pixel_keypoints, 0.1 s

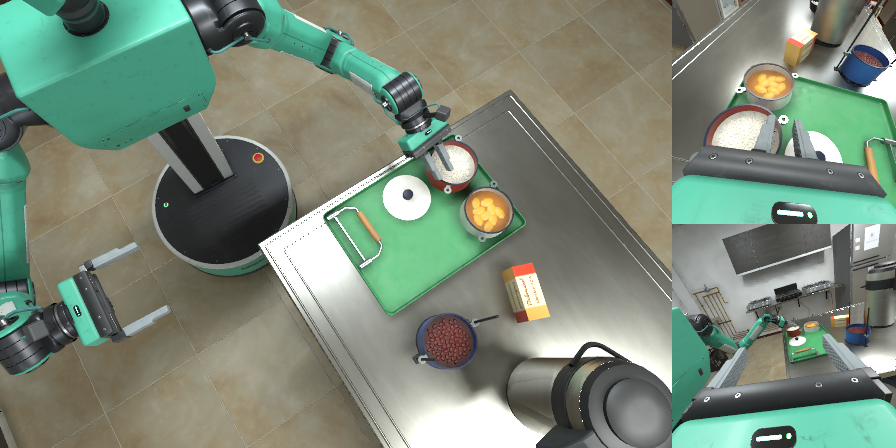R -316 93 748, 86 -46 21, 50 85 -17, 110. L 252 -127 1060, 52 77 37, -77 61 -18, 26. Base. Camera 1085, 0 -29 -96

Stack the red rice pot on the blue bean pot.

R241636500295532500328633500 L582356504598428504612411504 B500500500
